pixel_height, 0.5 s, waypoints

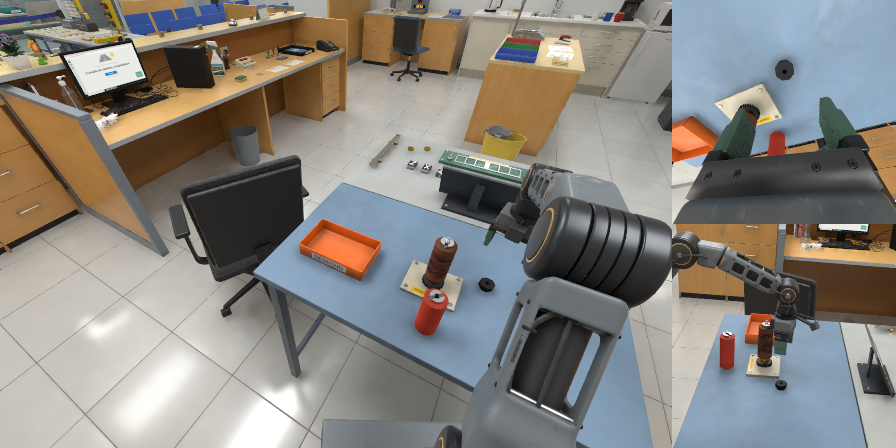R 424 523 490, -1 100 0, 74 0 -67, 80. Base. Camera 694, 0 67 74, 100 0 0

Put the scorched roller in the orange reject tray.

R477226231500499500500
